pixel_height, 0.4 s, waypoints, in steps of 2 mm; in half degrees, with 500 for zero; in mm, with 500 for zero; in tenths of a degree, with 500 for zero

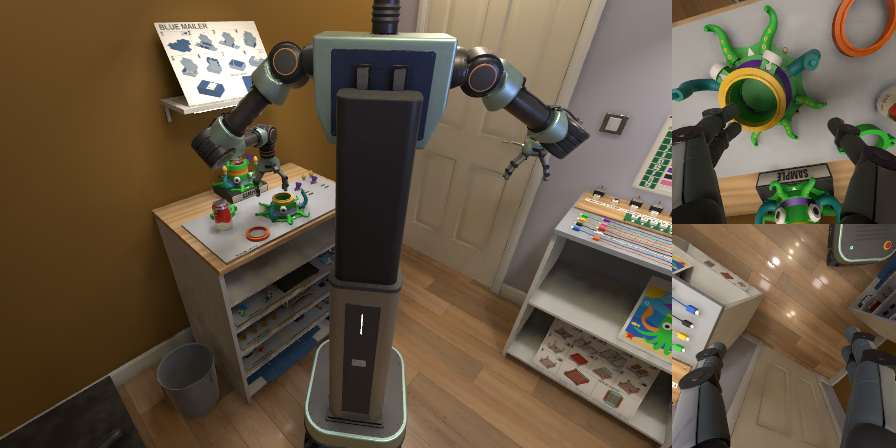R 749 547 1213, 0 100 0, -99 0 13, 126, tips 0 -75 146, 12 74 147, -12 74 147. L -260 638 1254, 1 100 1, -86 1 -50, 98, tips 0 58 145, 12 -56 147, -12 -57 147. Base. Camera 1625, 1 54 84, 100 -1 0

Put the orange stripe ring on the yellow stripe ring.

R525175539499500500500 L271189493500500500501t500501500i500500500m500499500 B523501552
